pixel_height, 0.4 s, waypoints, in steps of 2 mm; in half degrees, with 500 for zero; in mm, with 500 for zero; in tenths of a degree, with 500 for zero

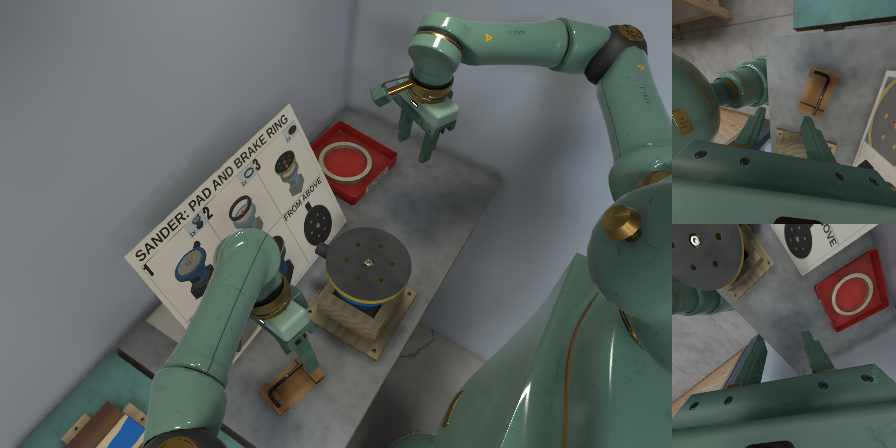R 178 654 660, 0 100 1, -54 0 84, 50. L -14 778 314, 35 90 -26, -62 43 66, 50. Base. Camera 1810, 5 81 59, 100 -6 0

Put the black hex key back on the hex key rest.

done
